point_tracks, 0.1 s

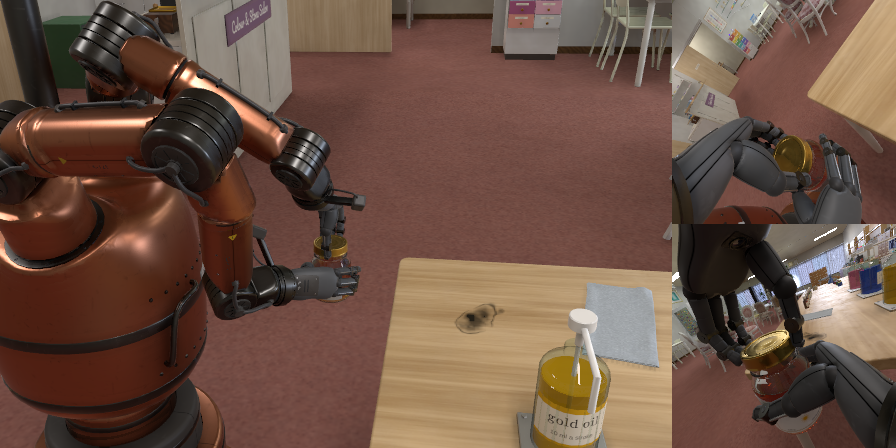R -5 78 1163, 29 -11 95, 95 11 -28, 64, tips 13 1 105, 16 81 106, 2 73 106, -12 76 103. L -8 34 1128, 2 90 43, -26 42 -87, 50, tips 14 -10 105, 18 -73 105, 3 -73 105, -10 -67 102. Camera 664, -3 -89 -45
0: (309.7, 281.5, 1.049)
1: (309.4, 265.0, 1.175)
2: (355.4, 271.2, 1.151)
3: (0.013, 0.001, 0.105)
4: (0.016, 0.081, 0.106)
5: (0.002, 0.073, 0.106)
6: (-0.012, 0.076, 0.103)
10: (328.6, 176.4, 1.076)
11: (324.8, 252.7, 1.097)
12: (335.7, 234.0, 1.158)
13: (0.014, -0.010, 0.105)
14: (0.018, -0.073, 0.105)
15: (0.003, -0.073, 0.105)
16: (-0.010, -0.067, 0.102)

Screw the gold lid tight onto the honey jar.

0: (310.0, 280.7, 1.048)
1: (313.6, 265.0, 1.171)
2: (351.4, 270.1, 1.152)
3: (0.016, 0.036, 0.103)
4: (0.018, 0.066, 0.109)
5: (0.004, 0.058, 0.104)
6: (-0.010, 0.067, 0.102)
10: (327.8, 176.7, 1.079)
11: (318.7, 249.4, 1.110)
12: (339.4, 237.3, 1.150)
13: (0.016, -0.053, 0.089)
14: (0.017, -0.046, 0.101)
15: (0.004, -0.057, 0.102)
16: (-0.009, -0.062, 0.101)
